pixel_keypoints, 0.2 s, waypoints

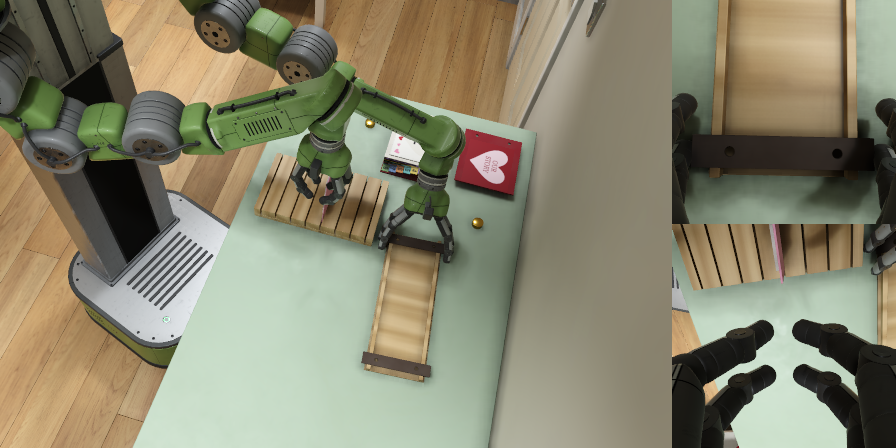R -30 -67 1210, -10 50 86, 92 37 -12, 12, tips 19 -14 147, 18 14 147, -18 14 146, -18 -14 146. L 173 49 1380, -15 86 48, -98 -20 6, 124, tips 19 72 147, 18 -69 147, -18 -76 146, -18 76 146. Base. Camera 1219, 6 -52 -85

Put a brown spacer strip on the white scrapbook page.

R489389500478442500490450500i500500500m500500500r500500500 L592451490552515491608534491t500493503i500514504m500515505r500484505 B500500500
